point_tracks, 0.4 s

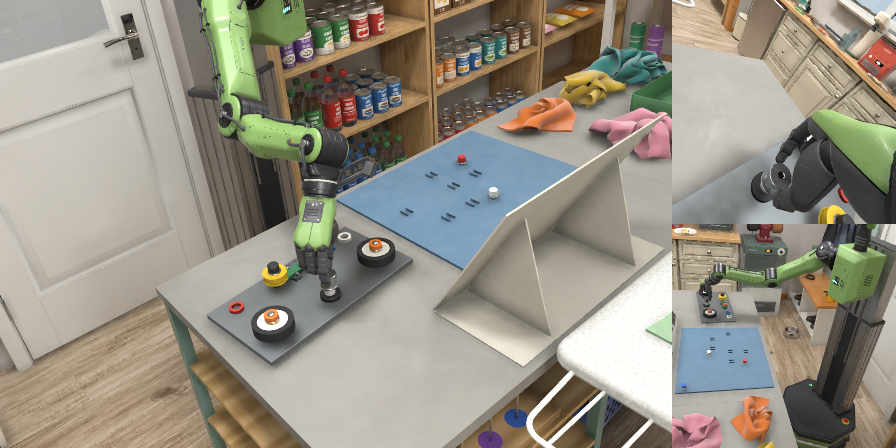R -16 87 1150, 12 83 54, -30 55 -78, 19, tips 8 22 125, 22 68 126, 7 45 70, -10 41 63. Base. Camera 760, -12 -83 -54
0: (317.0, 215.5, 1.085)
1: (329.2, 265.3, 1.165)
2: (322.3, 278.6, 1.134)
3: (0.008, 0.022, 0.125)
4: (0.022, 0.068, 0.126)
5: (0.007, 0.045, 0.070)
6: (-0.010, 0.041, 0.063)
base: (0.000, 0.000, 0.000)

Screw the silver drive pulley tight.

0: (317.0, 215.5, 1.085)
1: (327.5, 268.6, 1.157)
2: (324.0, 275.3, 1.142)
3: (0.004, 0.038, 0.124)
4: (0.027, 0.052, 0.124)
5: (0.007, 0.045, 0.069)
